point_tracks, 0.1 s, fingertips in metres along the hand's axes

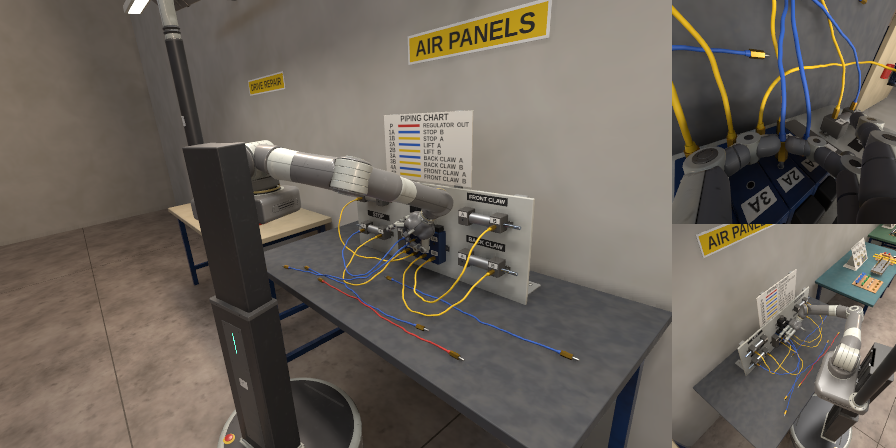R 297 75 1462, -18 55 82, -58 -73 36, 5, tips 0 -17 158, 30 94 176, 0 12 160, -30 94 176. Base. Camera 701, -10 -95 -31
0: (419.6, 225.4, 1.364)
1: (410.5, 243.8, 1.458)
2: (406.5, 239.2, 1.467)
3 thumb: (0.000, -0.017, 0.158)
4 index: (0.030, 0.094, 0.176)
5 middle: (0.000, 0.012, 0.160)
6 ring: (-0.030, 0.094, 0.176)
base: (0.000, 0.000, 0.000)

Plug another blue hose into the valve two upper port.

0: (420.4, 224.3, 1.364)
1: (410.9, 242.4, 1.458)
2: (407.7, 238.7, 1.465)
3 thumb: (0.000, 0.001, 0.147)
4 index: (0.030, 0.095, 0.176)
5 middle: (0.000, -0.015, 0.141)
